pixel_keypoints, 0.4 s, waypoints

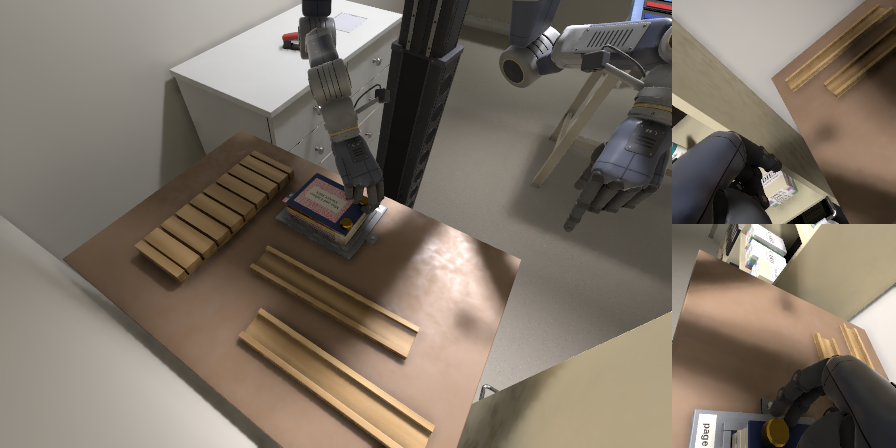R 58 -53 674, 1 64 77, 48 67 -56, 27, tips 14 26 124, 24 68 125, 6 68 125, -10 41 61, -22 40 56. L 389 -34 513, -1 61 79, 55 -66 51, 63, tips 15 7 124, 15 -99 126, 6 -44 74, -10 -40 66, -21 -39 59. Base. Camera 571, 1 -61 -79

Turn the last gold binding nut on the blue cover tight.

R529395495517461484535464513t500500500i500500500m500500500r500500504l500500503 L794378499742442502733493498t500500500i500500500m500500500r500499499l500500500 B500500500
